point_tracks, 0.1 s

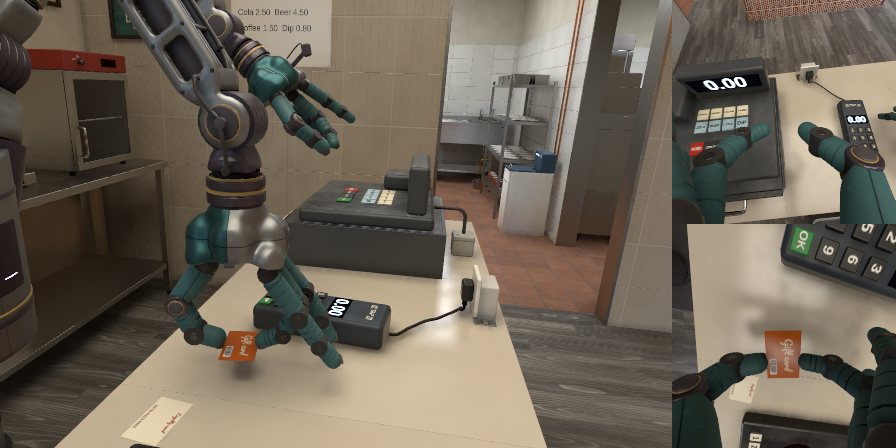R -150 191 732, -3 96 29, 100 2 3, 44, tips 0 -39 208, 37 139 225, 0 33 211, -37 145 222. L -24 -192 1078, 67 74 4, -29 32 -90, 45, tips 0 38 232, 37 -164 207, 0 -35 234, -37 -164 206. Camera 448, 3 -96 -29
0: (238.3, 273.7, 0.698)
1: (220.3, 343.5, 0.731)
2: (260.9, 344.2, 0.733)
3: (0.000, -0.039, 0.208)
4: (0.037, 0.139, 0.225)
5: (0.000, 0.033, 0.211)
6: (-0.037, 0.145, 0.222)
10: (289.8, 102.0, 1.073)
11: (320.2, 142.8, 1.048)
12: (328.9, 138.5, 1.107)
13: (0.000, 0.038, 0.232)
14: (0.037, -0.164, 0.207)
15: (0.000, -0.035, 0.234)
16: (-0.037, -0.164, 0.206)

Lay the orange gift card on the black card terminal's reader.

0: (249.6, 255.4, 0.699)
1: (235.7, 325.8, 0.733)
2: (266.6, 326.8, 0.733)
3: (0.000, -0.036, 0.207)
5: (0.000, 0.029, 0.210)
6: (-0.037, 0.150, 0.218)
10: (289.8, 102.0, 1.072)
11: (320.2, 142.8, 1.048)
12: (328.8, 138.5, 1.107)
14: (0.037, -0.163, 0.207)
15: (0.000, -0.036, 0.235)
16: (-0.037, -0.163, 0.207)
